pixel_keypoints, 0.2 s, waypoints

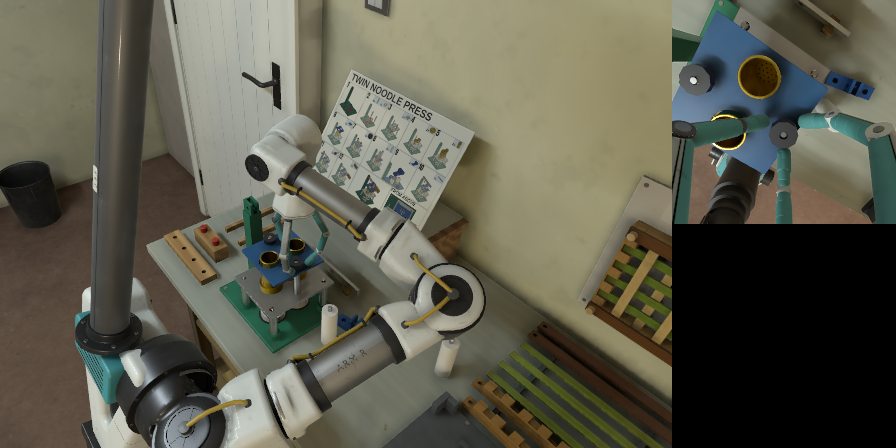R -84 80 1036, -4 76 64, 67 50 -55, 35, tips 0 -24 199, 21 12 199, -21 12 199. Base. Camera 929, 4 -77 -64

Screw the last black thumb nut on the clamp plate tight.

R459490500454546498466564502t500505500i497498500m504498500 B500500500
